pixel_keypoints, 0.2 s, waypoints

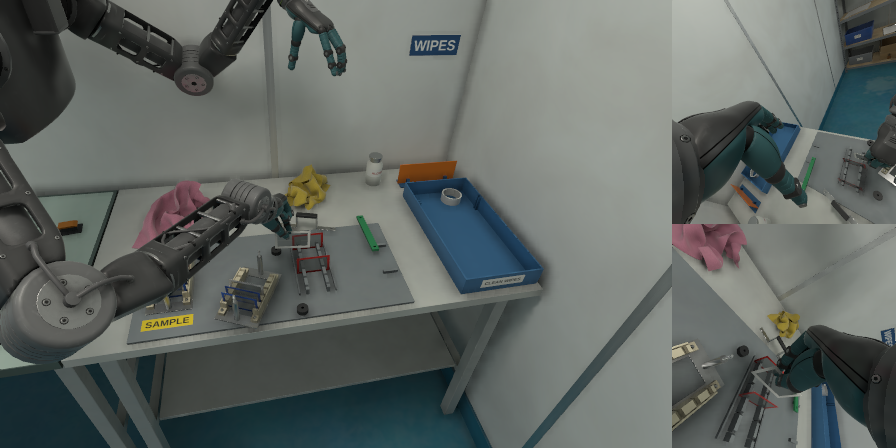R -121 20 951, 37 66 66, -11 -67 73, 0, tips 15 41 125, 24 52 125, 6 53 125, -10 41 60. L -51 -351 897, -1 86 51, -87 -26 42, 96, tips 15 12 123, 21 -106 124, 4 -106 125, -13 -107 122. Base. Camera 1568, 5 -77 -63

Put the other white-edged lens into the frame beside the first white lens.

R402463474429524470429515471t501507498i499496499m500496498r500500499 L475175500455262500499269500 B500500500
